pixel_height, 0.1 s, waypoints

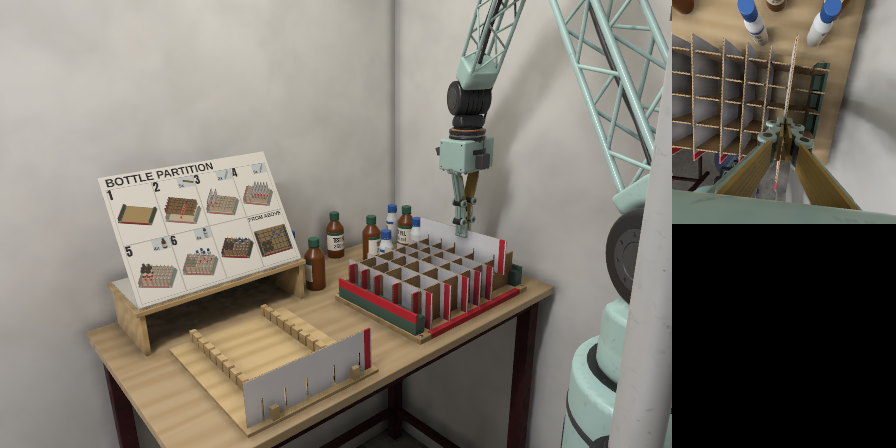R 321 458 1321, 0 100 0, 78 0 62, 1. Camera 620, -1 31 95, 100 4 0

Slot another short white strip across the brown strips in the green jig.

R462243117500501500499
